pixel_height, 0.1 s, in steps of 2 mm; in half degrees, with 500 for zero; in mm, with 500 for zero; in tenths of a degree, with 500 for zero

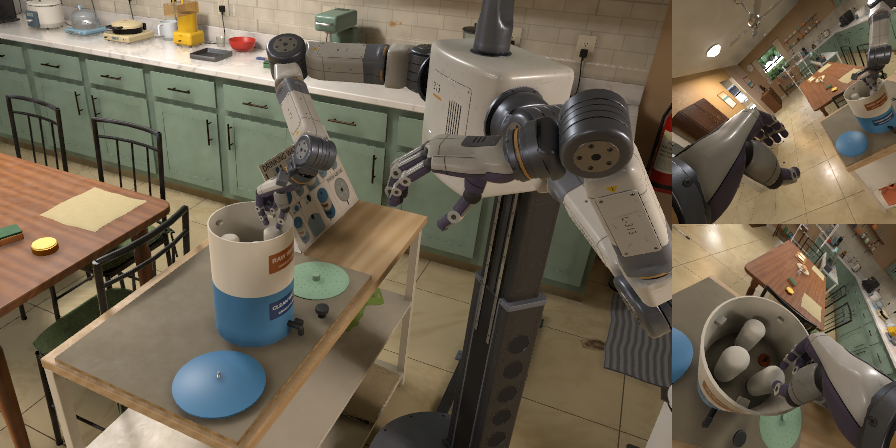R -131 677 1210, 0 100 0, -88 0 48, 9, tips 15 30 124, 16 65 125, 6 43 73, -10 40 65, -21 39 59. L 122 342 664, -37 91 17, 82 41 -39, 50, tips 15 -14 125, 21 -79 125, 4 -79 125, -13 -80 121, -27 -82 110. Base. Camera 1776, 1 49 87, 100 -3 0

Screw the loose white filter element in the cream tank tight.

R272221549499441500499t500497500i500501500m500500501r500500501l500500501 L422205717500500500499t500500500i500500500m500500500r500500500l500500500 B500500500
